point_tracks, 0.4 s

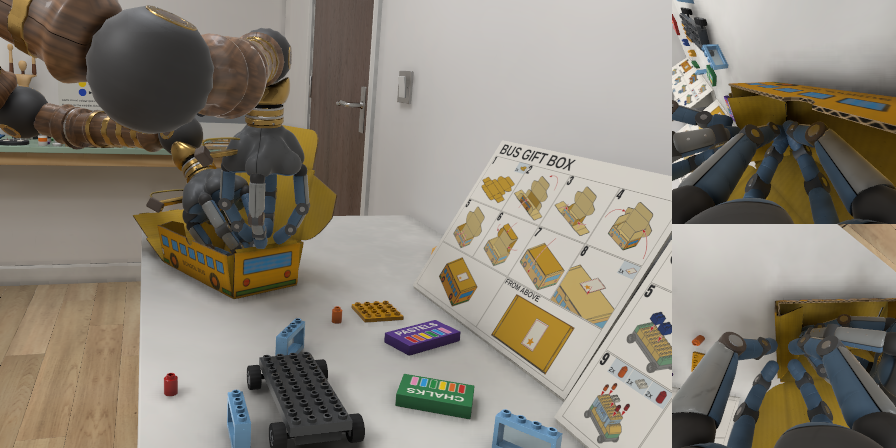R -119 13 1072, -4 94 35, 7 -35 94, 29, tips 0 -27 178, 23 0 179, 0 22 179, -25 0 179. L -156 62 1126, 48 81 -33, -84 53 9, 0, tips 0 11 181, 4 -2 177, -8 -8 179, -13 5 180. Base. Camera 371, 6 -97 -23
0: (263.2, 160.5, 1.030)
1: (260.1, 236.6, 1.049)
2: (265.2, 225.9, 1.095)
3: (0.000, -0.027, 0.178)
4: (0.023, 0.000, 0.179)
5: (0.000, 0.022, 0.179)
6: (-0.025, 0.000, 0.179)
10: (215.8, 203.0, 1.166)
11: (239.8, 261.8, 1.127)
12: (249.4, 255.7, 1.125)
13: (0.000, 0.011, 0.181)
14: (0.004, -0.002, 0.177)
15: (-0.008, -0.008, 0.179)
16: (-0.013, 0.005, 0.180)
base: (0.000, 0.000, 0.000)

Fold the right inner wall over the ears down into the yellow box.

0: (259.9, 157.4, 1.037)
1: (260.8, 233.2, 1.052)
2: (264.9, 225.8, 1.091)
4: (0.014, 0.000, 0.178)
5: (0.000, 0.013, 0.179)
10: (215.8, 203.0, 1.166)
11: (239.8, 261.9, 1.127)
12: (249.4, 255.8, 1.125)
13: (0.000, -0.013, 0.166)
14: (-0.020, 0.000, 0.160)
15: (0.000, 0.022, 0.158)
16: (0.018, 0.000, 0.159)
